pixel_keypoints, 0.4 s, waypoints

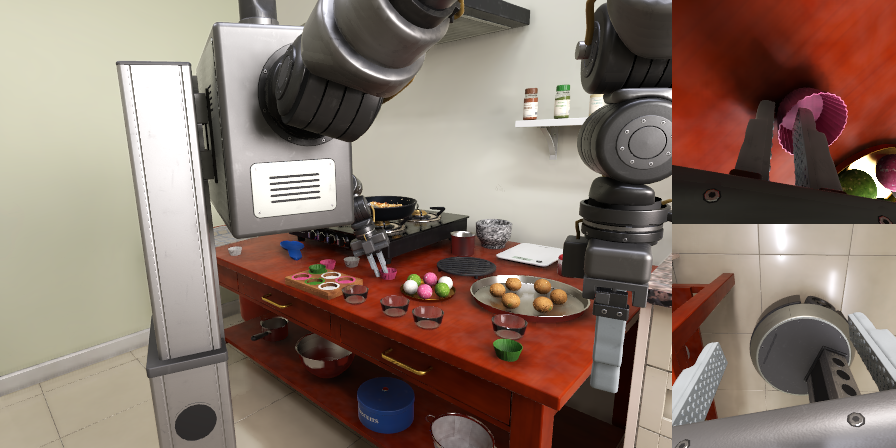R 273 128 424, 5 97 22, -56 21 -80, 92. L 140 147 1309, 38 92 13, 90 -33 -27, 16. Base. Camera 451, -4 -98 -21

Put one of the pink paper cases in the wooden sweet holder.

R781516499 L530517500548568502540572500 B500500500
